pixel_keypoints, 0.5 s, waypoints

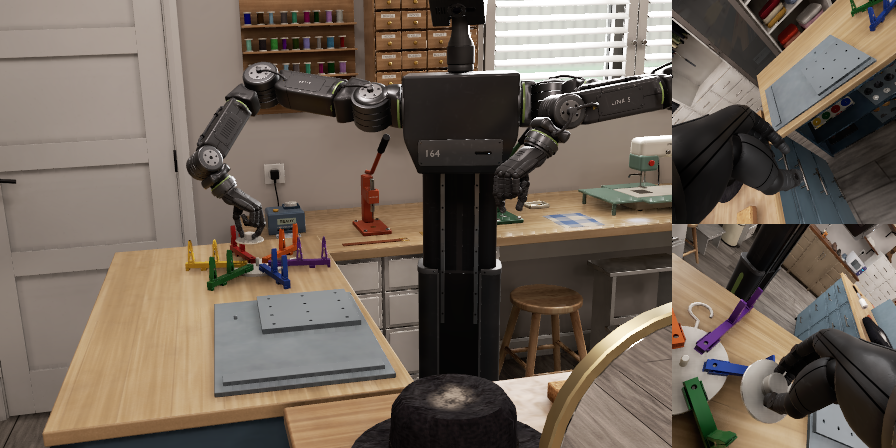R -211 22 1717, 2 97 24, 100 -1 -4, 19, tips 14 22 105, 18 55 106, 4 51 106, -8 33 56, -18 32 50. L 339 -35 1362, 4 97 24, 95 -11 29, 12, tips 13 -22 105, 12 -57 106, 6 -37 62, -9 -33 56, -18 -33 50. Base. Camera 557, -4 -97 -24

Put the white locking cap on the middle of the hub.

R419466564417534562425533566t500511498i500495499m500493497r500500500l500501500 L674380500679472499666473500t500500500i500500500m500500500r500500500l500500500 B500500499
